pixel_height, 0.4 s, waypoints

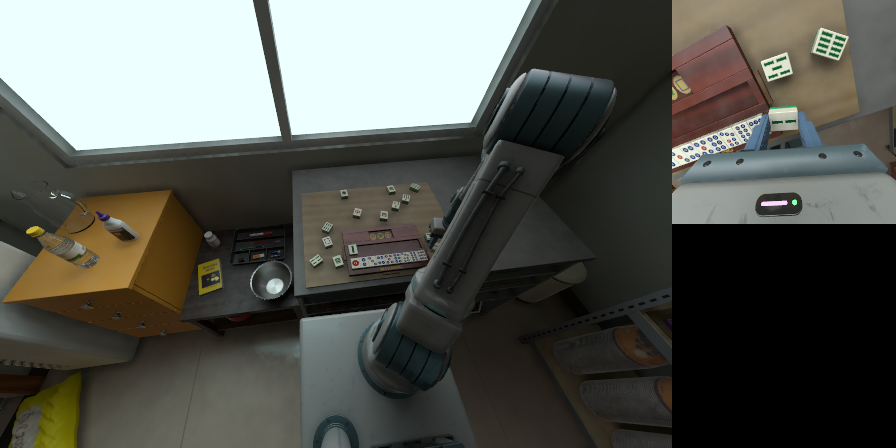R 356 665 414, 0 100 0, 98 0 -18, 39. Base. Camera 735, 0 79 61, 100 0 0

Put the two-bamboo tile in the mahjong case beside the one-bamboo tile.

R407242082499559501490 B500500500
